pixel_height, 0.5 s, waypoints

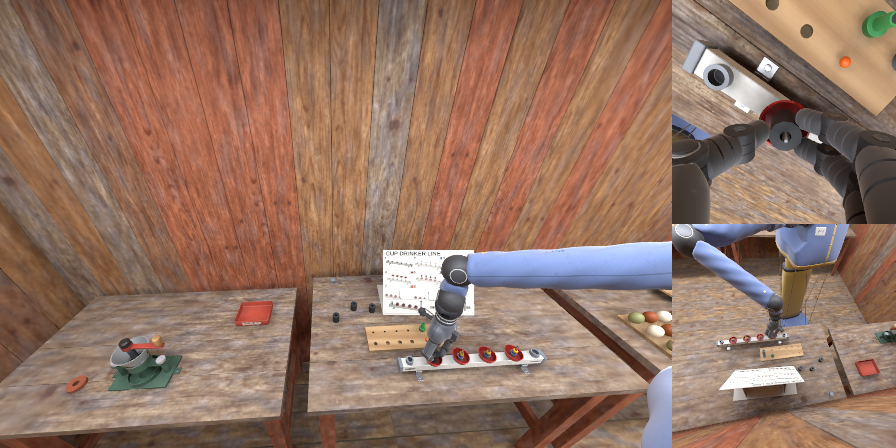R 345 786 463, 3 100 -1, 82 -2 58, 23, tips 0 -25 177, 15 20 178, -15 21 179. Base. Camera 888, 0 50 87, 100 0 0

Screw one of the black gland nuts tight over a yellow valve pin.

R434351101500602500483t500516494i500491496m500488495 B500500500
